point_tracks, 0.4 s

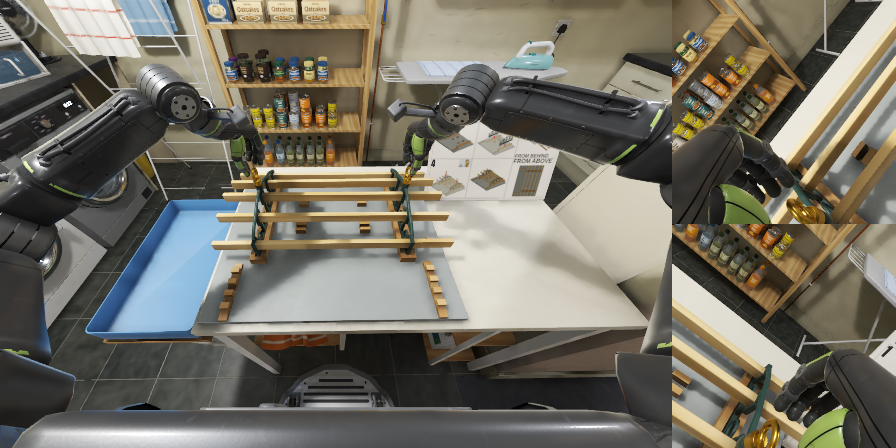R 187 -150 560, 1 64 77, -3 -77 64, 35, tips 15 22 124, 21 72 125, 4 71 125, -13 72 121, -28 74 109. L -208 -145 556, 0 64 76, -33 72 -61, 34, tips 15 -22 124, 21 -71 125, 4 -71 125, -13 -71 121, -27 -74 110. Base. Head 0 50. Camera 545, 0 -64 -77
0: (423.6, 114.4, 0.468)
1: (412.5, 169.7, 0.543)
2: (407.1, 156.7, 0.578)
3: (0.015, 0.022, 0.124)
4: (0.021, 0.072, 0.125)
5: (0.004, 0.071, 0.125)
6: (-0.013, 0.072, 0.121)
7: (-0.028, 0.074, 0.109)
10: (235.1, 115.7, 0.464)
11: (245.0, 170.9, 0.539)
12: (257.3, 158.6, 0.572)
13: (0.015, -0.022, 0.124)
14: (0.021, -0.071, 0.125)
15: (0.004, -0.071, 0.125)
16: (-0.013, -0.071, 0.121)
17: (-0.027, -0.074, 0.110)
base: (0.000, 0.000, 0.000)
head: (-0.001, 0.870)

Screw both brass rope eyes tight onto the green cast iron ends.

0: (424.7, 114.5, 0.468)
1: (418.1, 167.1, 0.550)
2: (402.8, 159.4, 0.571)
3: (0.015, 0.027, 0.124)
4: (0.021, 0.067, 0.125)
5: (0.004, 0.066, 0.125)
6: (-0.013, 0.067, 0.121)
7: (-0.028, 0.068, 0.109)
10: (235.7, 115.0, 0.466)
11: (253.2, 168.6, 0.545)
12: (250.4, 159.1, 0.570)
13: (0.015, -0.028, 0.124)
14: (0.021, -0.066, 0.125)
15: (0.004, -0.066, 0.125)
16: (-0.013, -0.066, 0.121)
17: (-0.027, -0.069, 0.109)
